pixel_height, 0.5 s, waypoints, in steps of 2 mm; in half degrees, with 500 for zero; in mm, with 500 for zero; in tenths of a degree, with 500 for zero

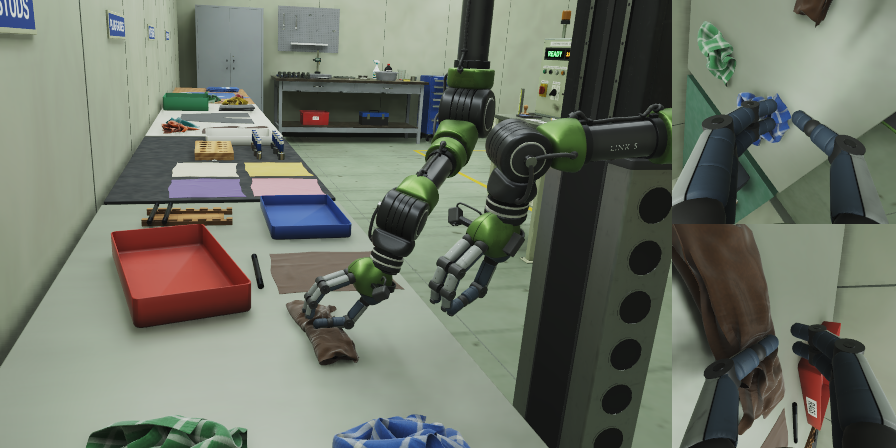R -17 455 952, -81 54 -22, -52 -84 -14, 14, tips 0 -15 145, 12 16 147, -12 16 147. L 178 345 787, -54 81 -25, 61 57 55, 17, tips 0 17 146, 12 -16 146, -12 -16 147. Base. Camera 1316, 1 29 96, 100 -4 0

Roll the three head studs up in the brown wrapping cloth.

R308317430500500500506t500495502i500500500m500500500 L448300486500500500501t500500500i500499500m500500500 B500500500
